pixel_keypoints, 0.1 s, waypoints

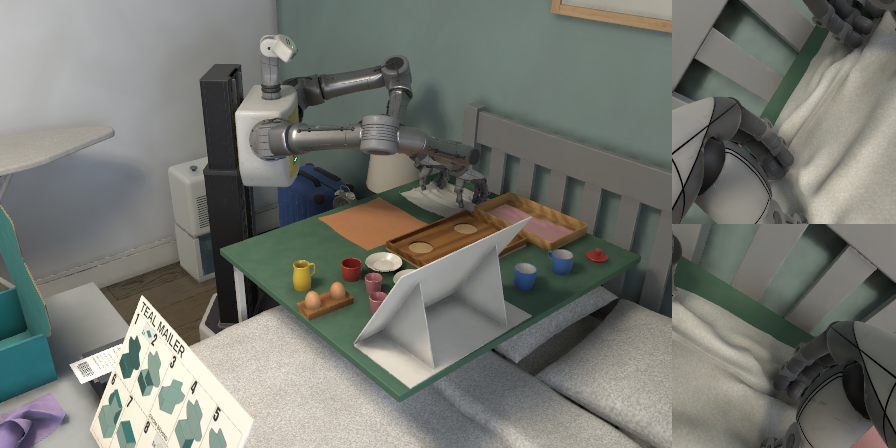R 441 -72 2185, 2 89 46, 89 -23 40, 45, tips 14 20 134, 25 81 136, 7 83 136, -11 79 132. L 338 -133 2301, -3 74 67, -95 19 -25, 45, tips 14 -21 134, 25 -82 135, 7 -80 135, -11 -81 131. Base. Camera 978, -1 -88 -47

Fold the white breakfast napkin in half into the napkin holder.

R633418500625469503634466498t502518496i499490498m500493498r500497500 L600400500585443499605439501i501494501m500498500r500500500 B500500500
